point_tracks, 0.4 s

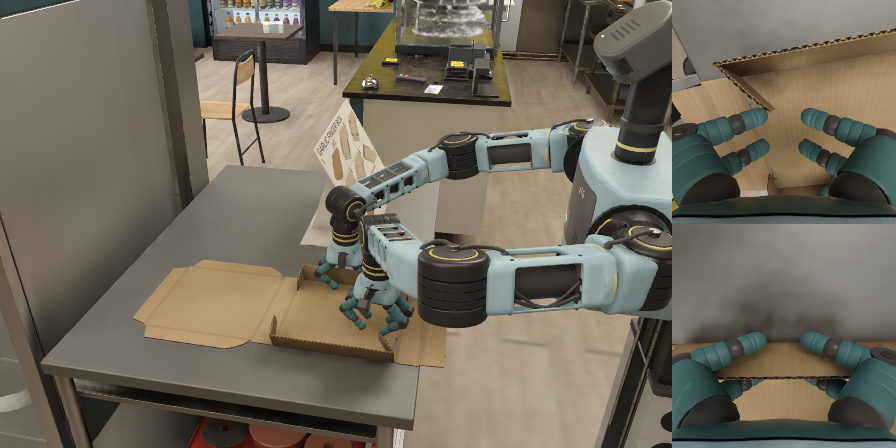R 23 148 1341, 1 85 52, 98 10 -19, 29, tips 19 -23 109, 19 22 109, -19 22 109, -19 -22 109. L 78 208 1150, 0 88 48, -93 -18 33, 28, tips 19 22 109, 19 -22 109, -19 -22 109, -19 23 109. Base. Camera 771, 0 -88 -48
0: (345.0, 243.7, 1.279)
1: (334.7, 285.9, 1.346)
2: (355.6, 288.5, 1.336)
3: (0.019, -0.023, 0.109)
4: (0.019, 0.022, 0.109)
5: (-0.019, 0.022, 0.109)
6: (-0.019, -0.022, 0.109)
10: (376.7, 277.8, 1.093)
11: (363.1, 325.3, 1.158)
12: (386.2, 331.1, 1.143)
13: (0.019, 0.022, 0.109)
14: (0.019, -0.022, 0.109)
15: (-0.019, -0.022, 0.109)
16: (-0.019, 0.023, 0.109)
base: (0.000, 0.000, 0.000)

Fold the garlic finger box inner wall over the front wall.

0: (344.5, 248.0, 1.281)
1: (335.0, 289.3, 1.350)
2: (355.3, 291.8, 1.341)
5: (-0.019, 0.033, 0.116)
6: (-0.019, -0.034, 0.116)
10: (431.7, 266.7, 1.075)
11: (400.0, 309.6, 1.141)
12: (423.2, 319.3, 1.134)
13: (0.019, 0.022, 0.110)
14: (0.019, -0.023, 0.109)
15: (-0.019, -0.022, 0.110)
16: (-0.019, 0.023, 0.110)
